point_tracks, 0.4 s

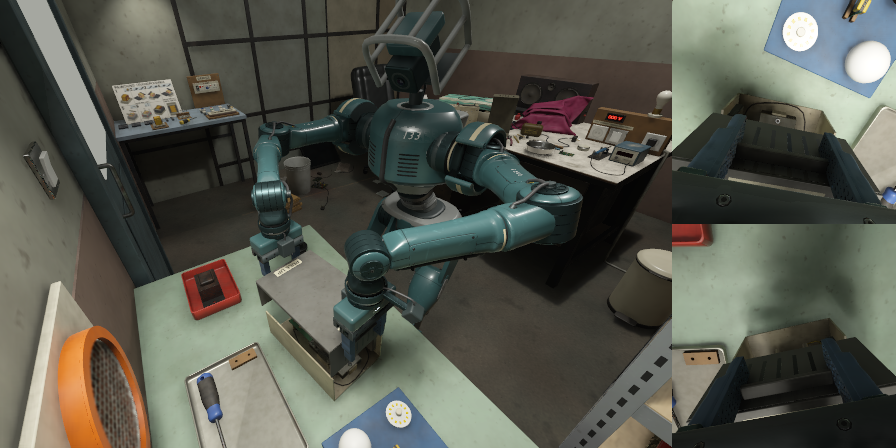R -129 116 751, 3 83 56, 73 -40 55, 69. L 54 220 586, 4 83 56, -73 40 -55, 69. Base. Camera 662, -3 -83 -56
0: (274.9, 230.5, 0.685)
1: (266.2, 280.1, 0.727)
2: (296.6, 262.2, 0.776)
10: (364.7, 295.0, 0.519)
11: (346.8, 354.4, 0.561)
12: (379.1, 325.7, 0.610)
base: (0.000, 0.000, 0.000)

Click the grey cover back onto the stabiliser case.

0: (275.5, 233.3, 0.689)
1: (269.4, 281.1, 0.734)
2: (294.8, 266.0, 0.776)
10: (364.1, 298.6, 0.524)
11: (349.7, 354.7, 0.570)
12: (376.4, 330.4, 0.611)
